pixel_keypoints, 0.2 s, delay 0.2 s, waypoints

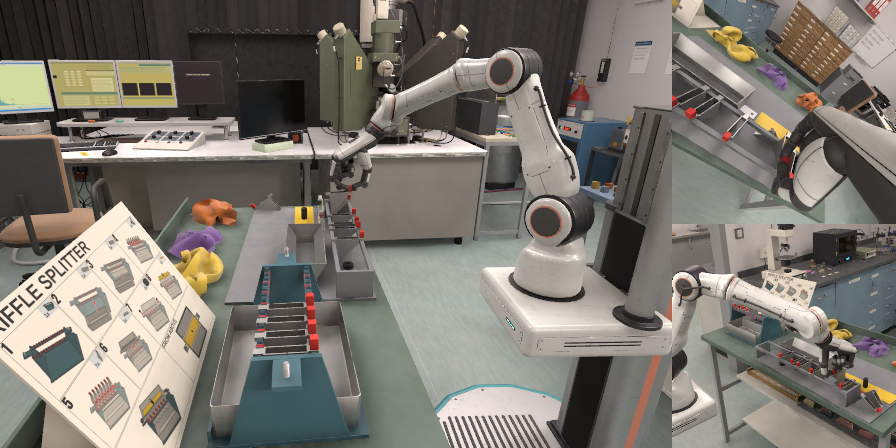R 44 -107 1412, 0 94 35, -100 3 -7, 0, tips 24 51 154, 26 78 157, 10 63 90, -14 59 81, -31 59 73. Base. Camera 509, 1 -94 -35

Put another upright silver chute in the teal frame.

R513375481516431481509431481t501508497i502492496m500500500r500502499l501500500 B500500500
